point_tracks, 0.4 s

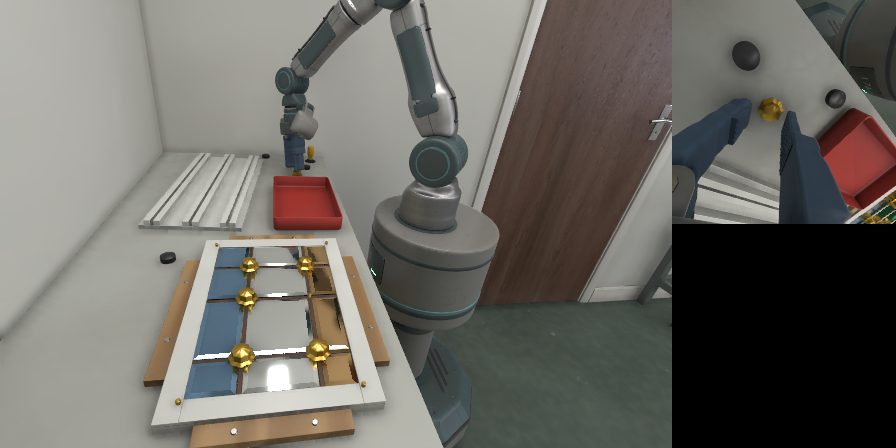R -118 -180 1093, 4 95 30, 55 23 -80, 41. Base. Camera 405, 8 -88 -48
0: (294.5, 125.9, 1.056)
1: (292.9, 164.6, 1.117)
2: (301.9, 166.5, 1.068)
base: (0.000, 0.000, 0.000)

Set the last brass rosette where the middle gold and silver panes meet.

0: (294.5, 131.3, 1.066)
1: (293.7, 169.5, 1.123)
2: (303.1, 171.0, 1.086)
